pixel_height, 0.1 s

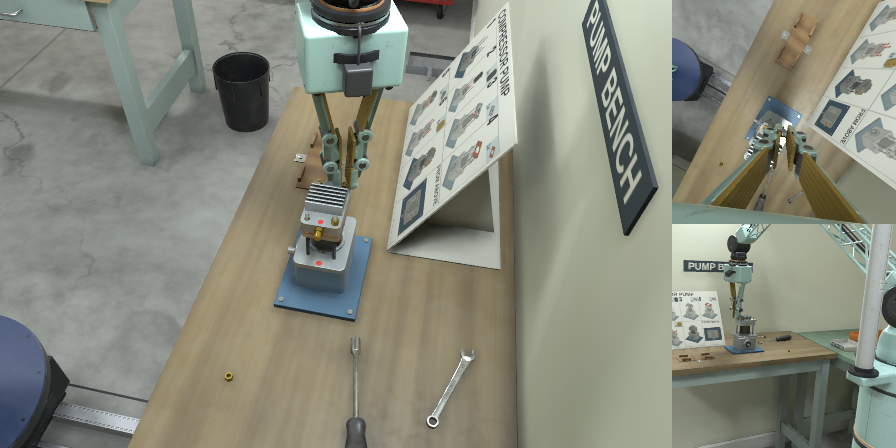R 23 537 598, 0 100 0, 98 0 18, 10. Base. Camera 725, 2 74 68, 100 -2 0

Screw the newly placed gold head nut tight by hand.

R346171187500538500497
